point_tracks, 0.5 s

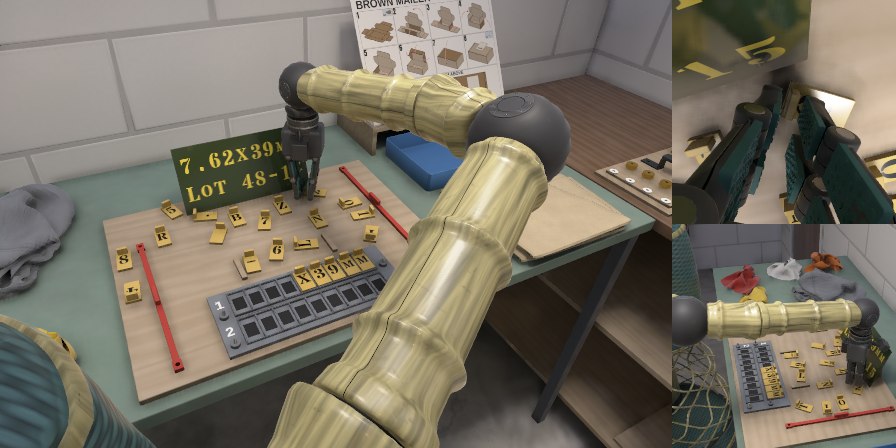R -68 -80 1073, -1 79 61, 99 8 -9, 15. Base. Camera 632, 2 -79 -61
0: (302.4, 136.9, 1.000)
1: (296.1, 185.6, 1.074)
2: (312.1, 186.9, 1.071)
base: (0.000, 0.000, 0.000)

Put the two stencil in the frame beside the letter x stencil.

0: (302.4, 135.3, 0.998)
1: (299.6, 184.6, 1.072)
2: (308.6, 185.2, 1.070)
